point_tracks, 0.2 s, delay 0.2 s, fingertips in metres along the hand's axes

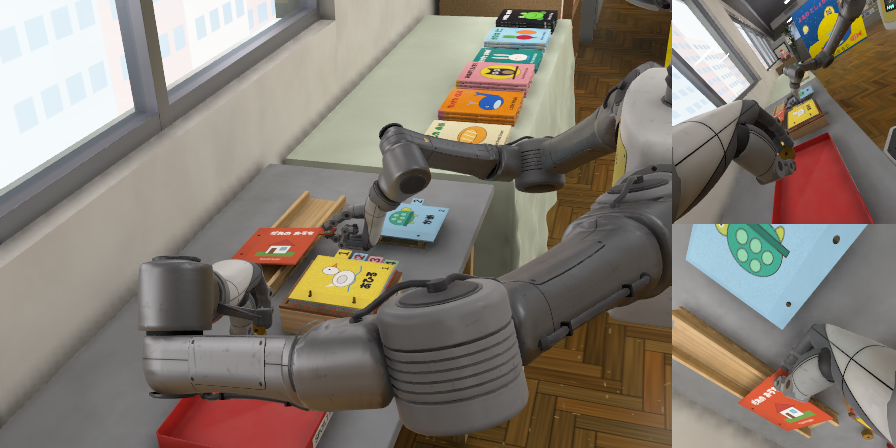R -13 14 1608, -89 12 43, 30 88 37, 0, tips 17 42 133, 18 61 134, 7 49 68, -11 47 60. L -105 137 1037, 15 70 70, -14 72 -68, 16, tips 16 -33 134, 26 -65 135, 7 -65 134, -11 -47 60. Base. Camera 816, -5 -88 -47
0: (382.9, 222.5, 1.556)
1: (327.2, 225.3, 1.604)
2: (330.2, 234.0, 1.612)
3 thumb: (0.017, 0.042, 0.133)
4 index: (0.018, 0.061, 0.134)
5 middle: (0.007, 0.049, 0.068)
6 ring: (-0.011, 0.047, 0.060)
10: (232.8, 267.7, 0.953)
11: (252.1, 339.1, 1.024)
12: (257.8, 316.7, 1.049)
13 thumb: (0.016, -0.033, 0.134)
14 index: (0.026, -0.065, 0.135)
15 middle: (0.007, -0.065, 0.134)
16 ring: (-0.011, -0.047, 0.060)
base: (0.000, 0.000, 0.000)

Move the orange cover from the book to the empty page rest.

0: (372.4, 211.8, 1.552)
1: (322.1, 228.1, 1.612)
2: (329.0, 238.6, 1.618)
3 thumb: (0.016, 0.033, 0.134)
4 index: (0.016, 0.070, 0.136)
5 middle: (0.007, 0.047, 0.077)
6 ring: (-0.011, 0.044, 0.070)
10: (232.6, 267.8, 0.952)
11: (253.2, 334.4, 1.030)
12: (256.5, 321.4, 1.044)
13 thumb: (0.013, -0.048, 0.130)
14 index: (0.024, -0.057, 0.132)
15 middle: (0.007, -0.060, 0.131)
16 ring: (-0.011, -0.046, 0.060)
